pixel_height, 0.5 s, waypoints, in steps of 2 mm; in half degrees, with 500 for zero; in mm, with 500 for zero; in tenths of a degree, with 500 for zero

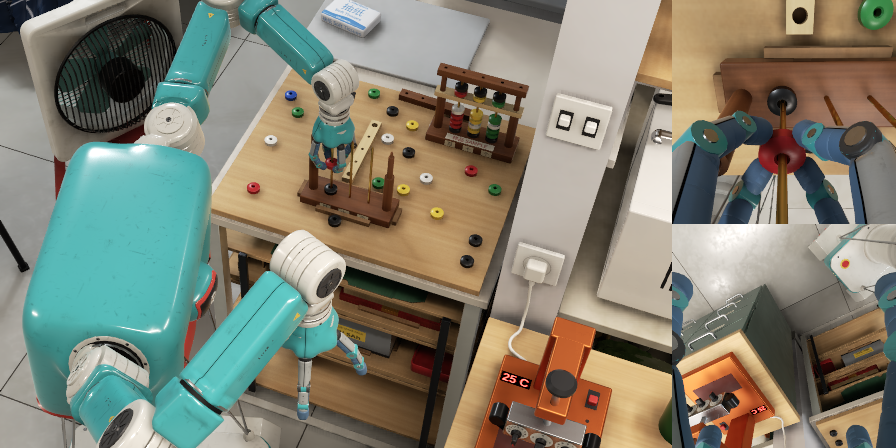R -9 1152 736, 0 100 0, 6 0 100, 126, tips 0 -73 123, 72 0 123, 0 72 123, -72 0 123. L 31 1473 1431, 0 100 0, 92 0 40, 22, tips 0 17 124, 19 0 123, 0 -19 124, -18 0 123. Base. Camera 2349, 2 76 65, 100 -3 0

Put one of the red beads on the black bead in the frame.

R306364599 L332160438500500500520t500514499i513500499m500487500r487500499 B500500500
